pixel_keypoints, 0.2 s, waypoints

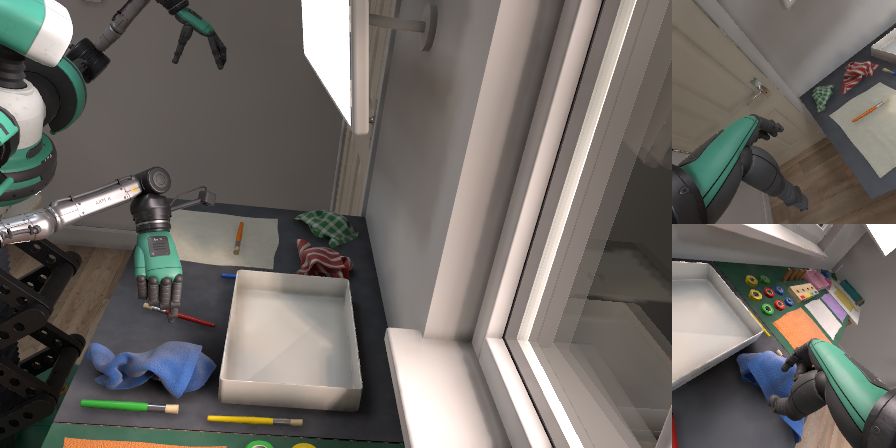R -298 149 1164, -11 89 45, 39 45 -80, 25, tips 15 18 124, 15 74 125, 6 44 73, -10 40 65, -21 39 59. L -365 -429 1733, -13 89 44, -99 -10 -10, 96, tips 15 12 123, 21 -106 124, 4 -106 125, -13 -107 122, -28 -104 102. Base. Camera 808, 13 -89 -44

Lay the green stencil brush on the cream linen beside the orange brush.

R327548475326627475327647477t500505500i500495500m500500498r500500498l500500499 L364188500 B500500500
